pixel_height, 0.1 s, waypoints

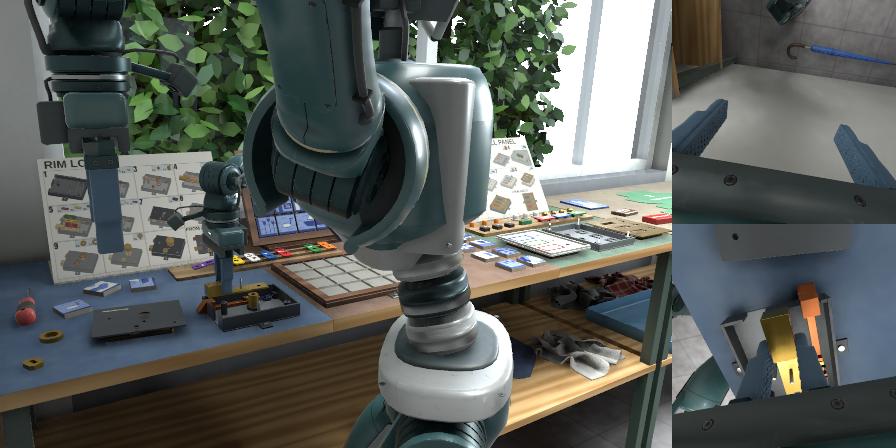R -211 384 1010, 0 100 1, -50 -1 87, 23. L -217 133 507, 1 100 0, 43 0 -90, 110. Base. Camera 452, 0 25 97, 100 -2 0

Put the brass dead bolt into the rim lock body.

R222290065500499500477 L104222319 B500500500
